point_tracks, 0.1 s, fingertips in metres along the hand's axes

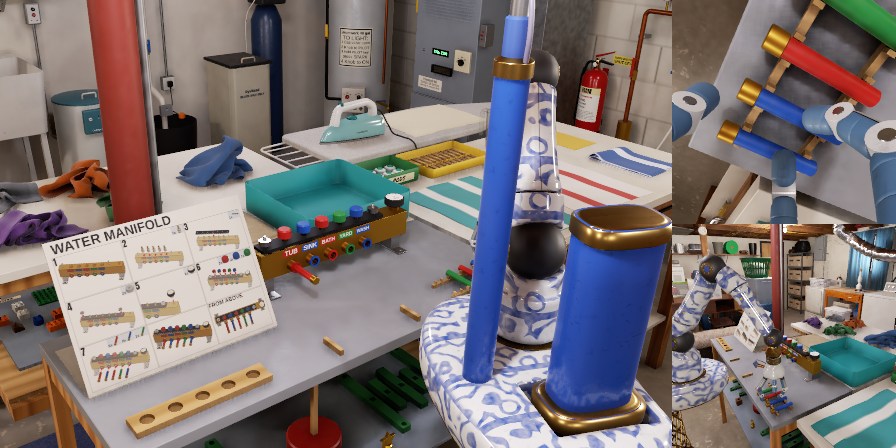R 386 80 1758, -2 91 41, -61 -33 72, 51, tips 0 -55 147, 20 11 147, -20 11 146. Base. Camera 856, 2 -91 -41
0: (496.2, 210.5, 1.709)
1: (502.1, 260.4, 1.732)
2: (480.1, 250.0, 1.783)
3 thumb: (0.000, -0.055, 0.147)
4 index: (0.020, 0.011, 0.147)
5 middle: (-0.020, 0.011, 0.146)
base: (0.000, 0.000, 0.000)

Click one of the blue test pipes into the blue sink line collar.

0: (495.5, 215.5, 1.715)
1: (501.2, 265.1, 1.739)
2: (479.2, 254.5, 1.789)
4 index: (0.019, 0.012, 0.147)
